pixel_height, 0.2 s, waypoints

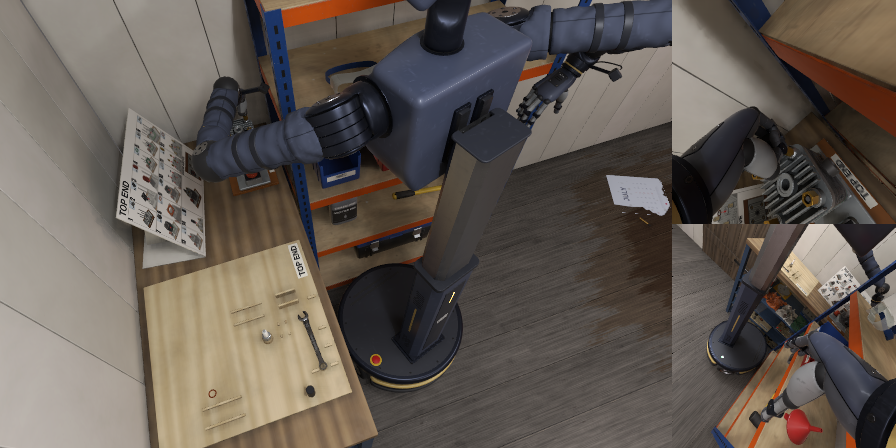R 576 894 957, 0 100 -1, -88 0 -47, 96, tips 15 -12 123, 21 106 124, 4 106 125, -13 107 122, -28 104 102. L -335 958 1065, -1 100 1, 18 1 -98, 0, tips 21 -59 87, 21 -44 100, 7 -44 64, -10 -41 57, -21 -40 52. Base. Camera 1135, -3 83 55, 100 4 0

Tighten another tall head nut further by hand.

R541116243500500500500t500500500i500500500m500500500 L244118173499500499500t499503514i501509497m499501504r500499502l500499501 B500500500
